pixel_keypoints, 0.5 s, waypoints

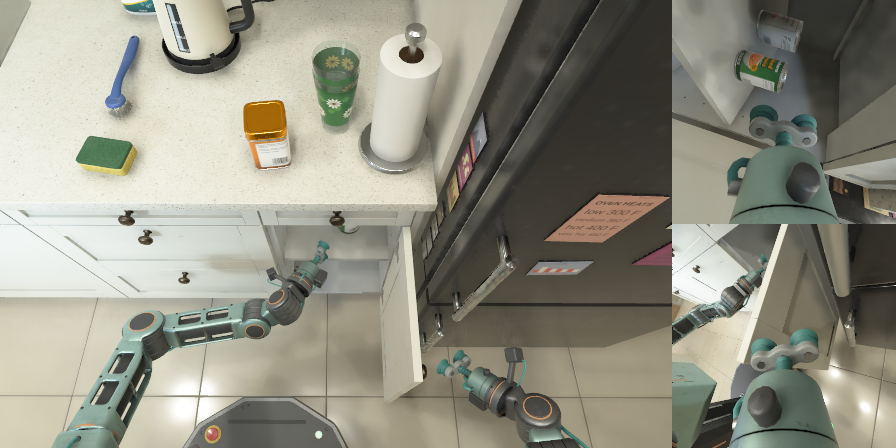R 233 280 866, -57 -28 77, 82 -24 52, 40. L -33 68 1122, 48 -68 55, 9 -59 -80, 40. Camera 1178, 0 -45 -89

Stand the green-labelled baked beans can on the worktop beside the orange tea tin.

R663756500602713500622696500 L472570614495515590495528591
